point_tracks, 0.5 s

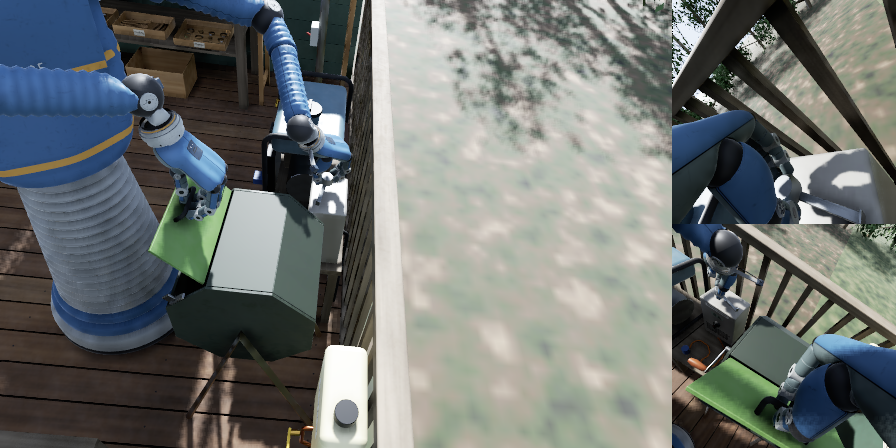R -370 -66 1086, -43 58 69, 90 31 30, 0, tips 27 62 198, 36 86 199, 8 86 199, -22 89 194. L -29 -174 1569, -20 49 85, -86 31 -39, 42, tips 27 -37 198, 41 -105 199, 11 -105 200, -18 -69 90. Camera 1320, 11 -65 -75
0: (199.7, 165.3, 1.003)
1: (185.7, 195.6, 1.083)
2: (193.6, 198.2, 1.089)
3: (0.027, 0.062, 0.198)
4: (0.036, 0.086, 0.199)
5: (0.008, 0.086, 0.199)
6: (-0.022, 0.089, 0.194)
10: (333.6, 155.1, 1.467)
11: (319.6, 177.9, 1.556)
12: (334.4, 173.3, 1.581)
13: (0.027, -0.037, 0.198)
14: (0.041, -0.105, 0.199)
15: (0.011, -0.105, 0.200)
16: (-0.018, -0.069, 0.090)

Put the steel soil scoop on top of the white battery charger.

0: (199.8, 165.5, 1.004)
1: (185.8, 195.9, 1.084)
2: (193.7, 198.5, 1.090)
3: (0.028, 0.078, 0.193)
4: (0.036, 0.078, 0.196)
5: (0.008, 0.077, 0.194)
6: (-0.021, 0.086, 0.193)
10: (333.3, 158.4, 1.484)
11: (321.4, 181.5, 1.573)
12: (332.7, 178.2, 1.592)
13: (0.028, -0.044, 0.197)
14: (0.041, -0.102, 0.199)
15: (0.011, -0.102, 0.199)
16: (-0.018, -0.068, 0.090)
